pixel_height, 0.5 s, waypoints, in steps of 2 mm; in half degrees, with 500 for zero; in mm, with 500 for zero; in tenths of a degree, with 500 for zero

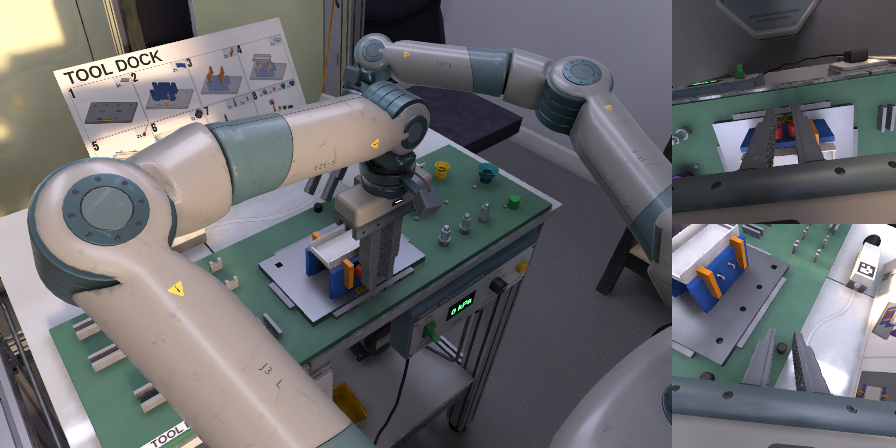R -21 569 759, -38 71 -59, -84 -1 54, 24. L 69 560 543, 0 100 0, -79 0 -61, 22. Base. Camera 1485, 1 65 76, 100 -2 0

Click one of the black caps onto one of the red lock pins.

R317199447500500500500 L376273463 B500500500
